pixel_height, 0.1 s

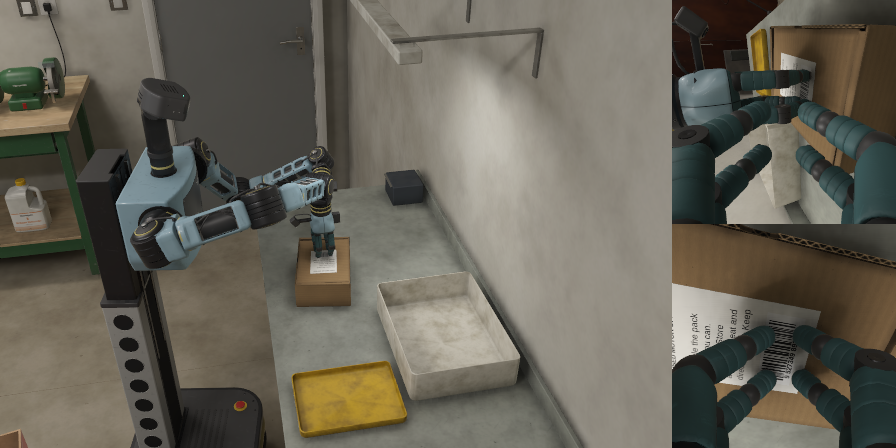R -65 1128 1646, 1 100 1, -21 0 98, 11, tips 19 -14 131, 19 14 131, -19 14 130, -19 -14 130. L -69 1068 1751, 1 38 -93, 0 93 38, 18, tips 18 17 131, 19 -17 131, -19 -17 131, -19 17 131. Base. Camera 1222, -1 53 85, 100 2 0

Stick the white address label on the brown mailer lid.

R322250091500500502501t500500500i500500500m500500501r500500501 L321212155500500500512t500508500i500491500m500492500r500508500 B500500500
